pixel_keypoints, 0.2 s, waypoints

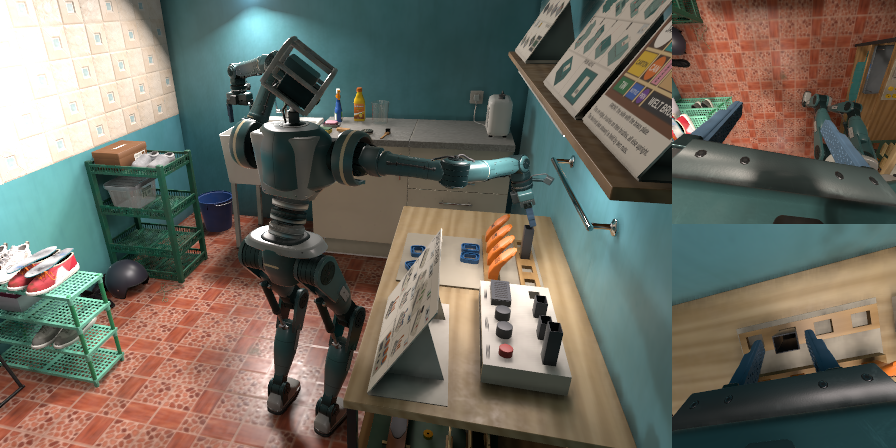R 680 -17 1634, 35 88 32, -25 42 -87, 57. L -409 -450 2049, 2 90 43, 87 19 -46, 110. Base. Camera 870, -3 -90 -43

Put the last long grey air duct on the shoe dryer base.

R685446501692486501694499501 L403303500 B500500500
